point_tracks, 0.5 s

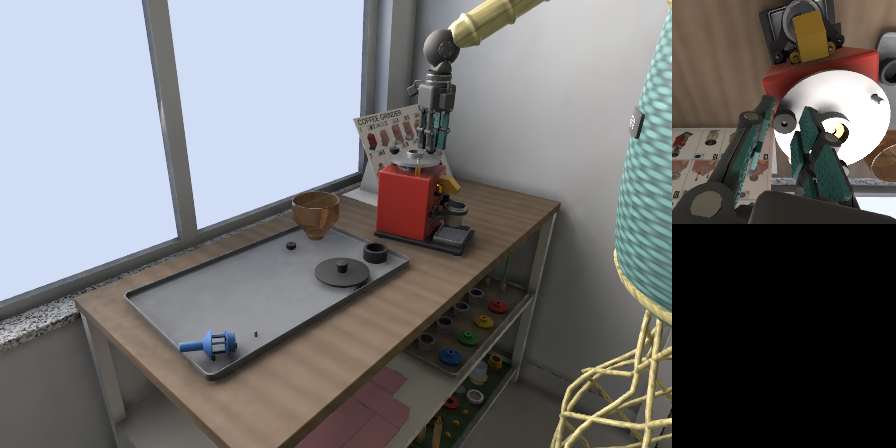R 254 -216 1183, -1 91 42, -86 21 -46, 29. Base. Camera 1327, 1 -91 -42
0: (435.9, 94.3, 1.132)
1: (438.0, 139.9, 1.194)
2: (423.9, 142.2, 1.172)
base: (0.000, 0.000, 0.000)

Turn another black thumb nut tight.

0: (435.6, 96.6, 1.135)
1: (434.5, 141.3, 1.204)
2: (426.7, 145.0, 1.168)
